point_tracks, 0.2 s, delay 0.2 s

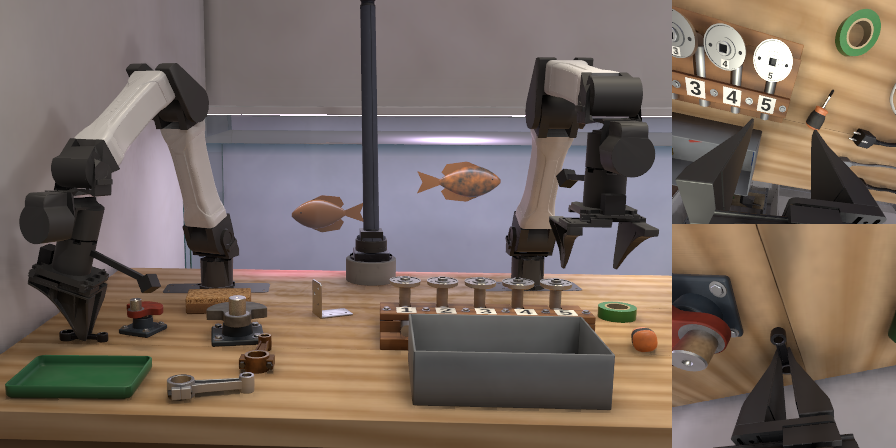R -383 165 1209, -27 94 22, -16 18 -97, 11. L 380 55 1182, -1 98 18, 100 1 -1, 75. Camera 387, 0 -98 -17
0: (101.2, 258.1, 1.183)
1: (89.4, 327.7, 1.224)
2: (79.9, 334.0, 1.194)
10: (594.3, 180.3, 1.161)
11: (620.5, 260.4, 1.182)
12: (556.8, 259.5, 1.182)

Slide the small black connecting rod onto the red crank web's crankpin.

0: (111.8, 235.1, 1.174)
1: (99.2, 306.4, 1.213)
2: (91.3, 311.3, 1.188)
